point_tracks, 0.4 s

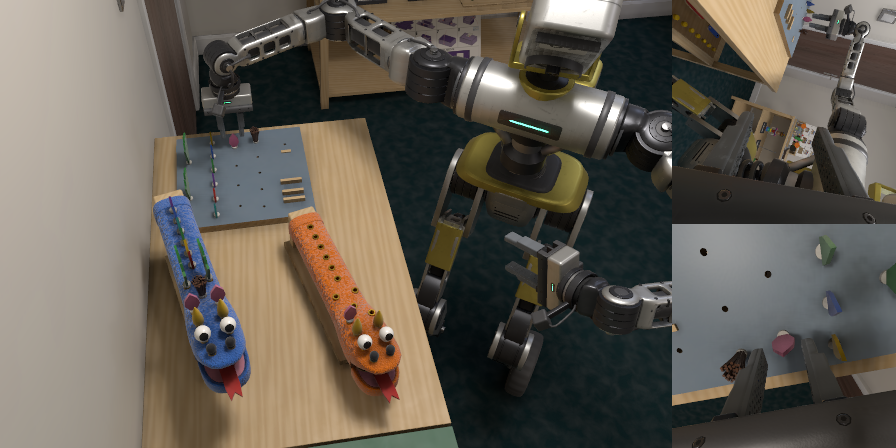R -250 -223 1557, 0 65 76, -99 12 -11, 33. L 316 53 1151, -56 -39 73, -17 -81 -56, 56. Base. Camera 1107, 1 -65 -76
0: (224.9, 90.1, 1.466)
1: (242.2, 129.1, 1.560)
2: (220.0, 131.5, 1.554)
10: (568.4, 283.2, 1.063)
11: (512.3, 235.5, 1.130)
12: (513.0, 269.1, 1.172)
base: (0.000, 0.000, 0.000)

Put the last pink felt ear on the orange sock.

0: (226.7, 100.2, 1.488)
1: (243.6, 138.1, 1.582)
2: (221.7, 140.5, 1.576)
10: (568.3, 283.1, 1.063)
11: (512.3, 235.5, 1.130)
12: (513.0, 269.0, 1.172)
